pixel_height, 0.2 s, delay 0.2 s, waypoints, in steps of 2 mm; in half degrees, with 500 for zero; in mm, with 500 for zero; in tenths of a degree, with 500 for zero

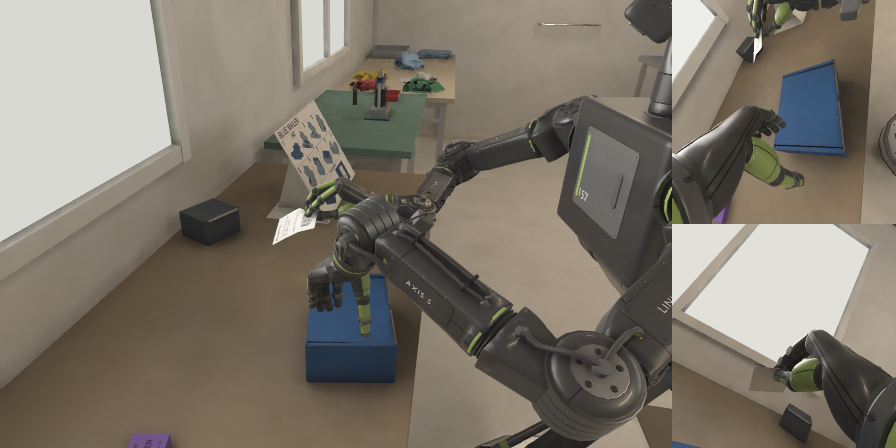R -50 428 919, -90 44 -2, -44 -90 6, 0, tips 16 41 125, 22 50 125, 4 53 124, -12 51 121, -28 50 109. L 21 484 649, 9 99 -5, 48 -9 -87, 80, tips 15 0 125, 21 -95 125, 4 -94 126, -12 -95 122, -27 -93 108. Base. Camera 1435, 0 44 90, 100 0 0

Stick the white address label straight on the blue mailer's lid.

R335232503497484499500t502514495i498490496m500497499r500500500l500501500 L348314475500500500501t500500500i500500500m500500500r500500500l499496499 B501500500
